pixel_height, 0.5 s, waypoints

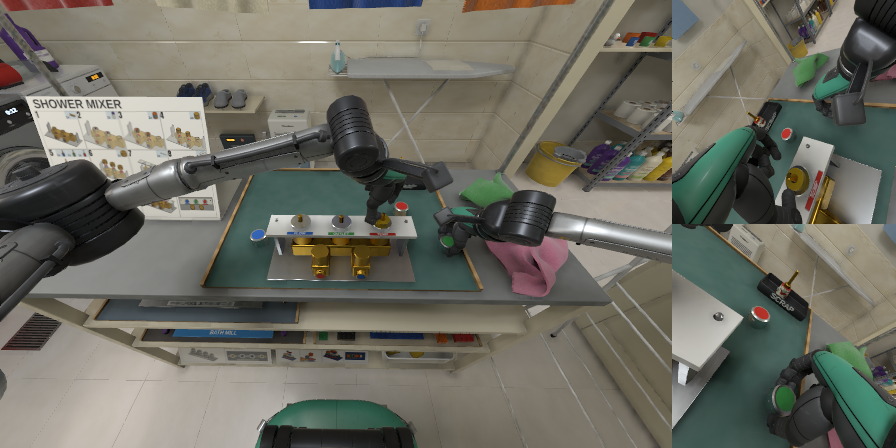R 265 423 326, 0 100 0, 11 0 99, 32, tips 15 22 124, 23 69 125, 7 69 125, -10 42 59, -22 40 53. L 94 314 322, 0 100 0, -61 0 -79, 25, tips 16 -19 106, 16 -75 107, 6 -43 74, -10 -40 66, -22 -39 59. Base. Head 1 39. Camera 450, 0 74 68, 100 0 0

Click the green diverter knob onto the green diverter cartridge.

R447243026500500500485t500507499i500497500m500496500r500500499l500501499 L384203156500500500499t500500500i500500500m500500500r500500500l500500500 B500500500
